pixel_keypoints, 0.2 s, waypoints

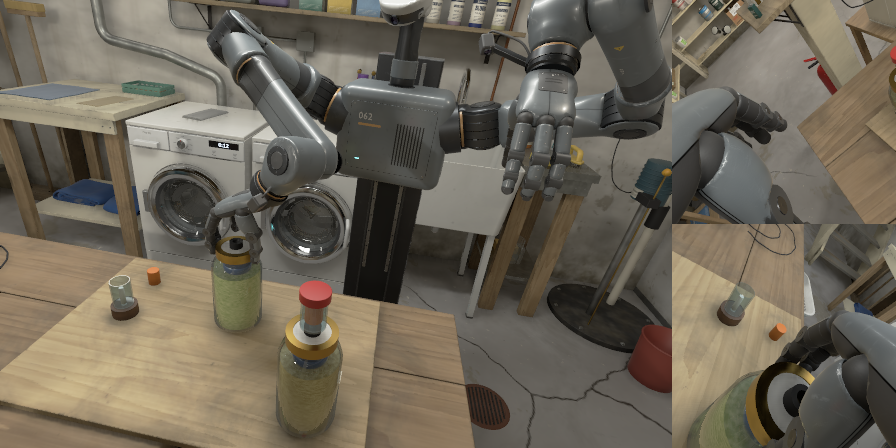R -187 50 704, -11 88 46, -89 -29 34, 65, tips 10 5 123, 27 85 125, 6 89 124, -14 42 56. L 245 -72 532, -10 88 46, 28 -42 87, 96, tips 17 13 122, 29 -106 123, 6 -107 125, -18 -107 121. Base. Camera 563, 9 -88 -46

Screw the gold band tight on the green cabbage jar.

R397456507414554511384536505t509537495i499482499m500479497r500500500 L705286498670405498681443498 B500500500
